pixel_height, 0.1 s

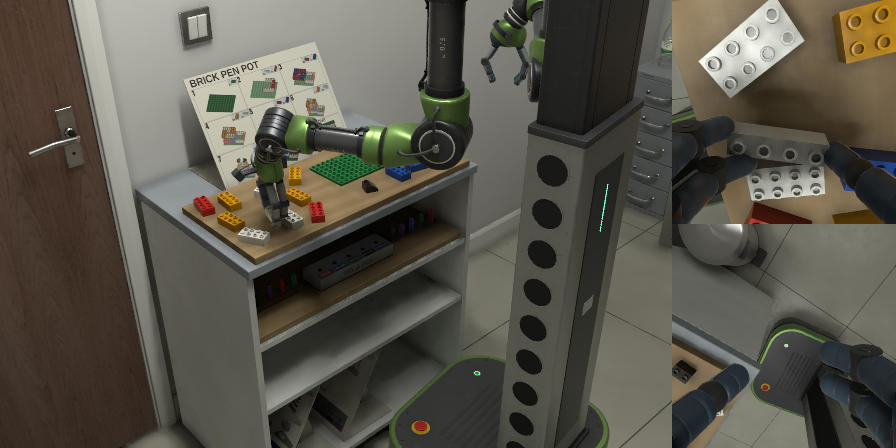R 419 726 1935, 0 100 0, 98 0 -20, 46, tips 0 -32 145, 12 31 147, -12 31 147. L -173 865 1509, 0 100 0, -44 0 90, 49, tips 0 33 144, 12 -40 147, -12 -25 144. Base. Camera 930, -2 51 86, 100 3 0

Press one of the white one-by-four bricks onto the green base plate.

R504076205500500500501t500500500i500501500m500501500 L271210066500500500479t500468489i500539489m500515497 B500500500
